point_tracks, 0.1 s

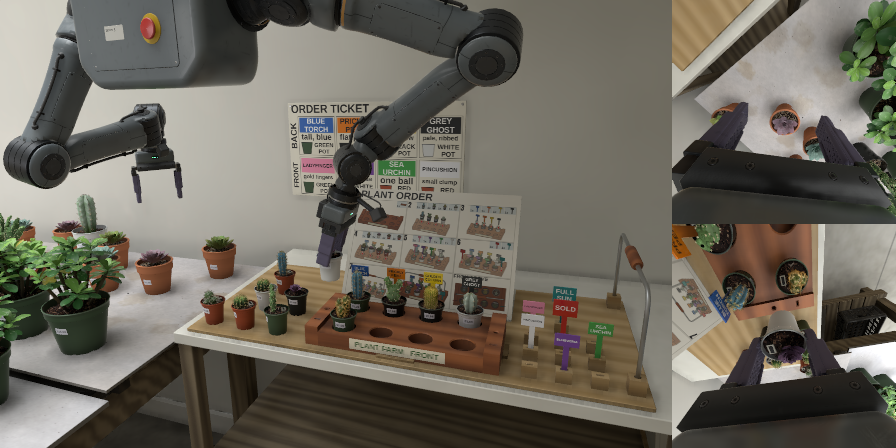R -14 67 1137, -22 90 36, -38 26 -89, 57. L -478 -77 1411, 3 96 27, -92 14 -37, 94. Base. Camera 567, -3 -96 -27
0: (341.2, 203.3, 1.093)
1: (335.3, 248.4, 1.171)
2: (321.7, 259.5, 1.103)
10: (152.9, 150.3, 1.379)
11: (136.3, 197.1, 1.390)
12: (180.2, 192.1, 1.432)
base: (0.000, 0.000, 0.000)

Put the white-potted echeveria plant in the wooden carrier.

0: (363.3, 206.5, 1.063)
1: (355.3, 252.9, 1.139)
2: (343.5, 263.9, 1.076)
10: (152.9, 150.3, 1.379)
11: (136.3, 197.0, 1.390)
12: (180.2, 192.2, 1.433)
